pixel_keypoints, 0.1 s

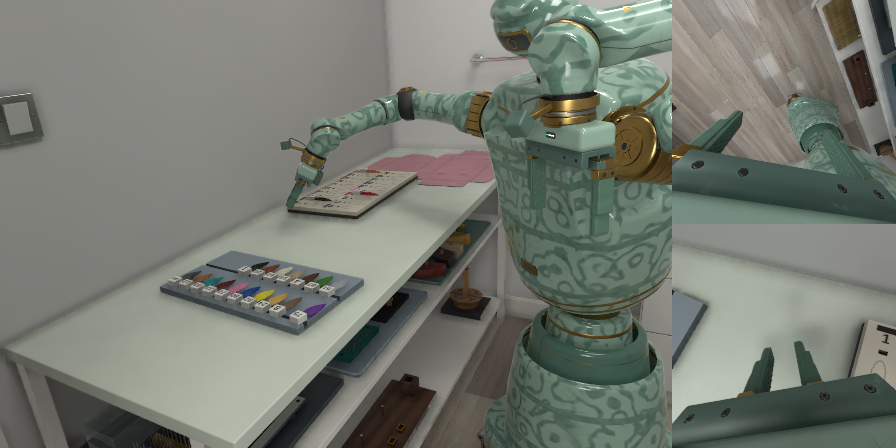R -125 -64 1444, -46 83 30, -1 -34 94, 30. L 304 -16 679, 13 93 34, -25 -30 92, 110. Base. Camera 490, -10 -94 -33

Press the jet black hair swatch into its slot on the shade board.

R467416468449480461447472462 L729345500697462500763503500 B500500500
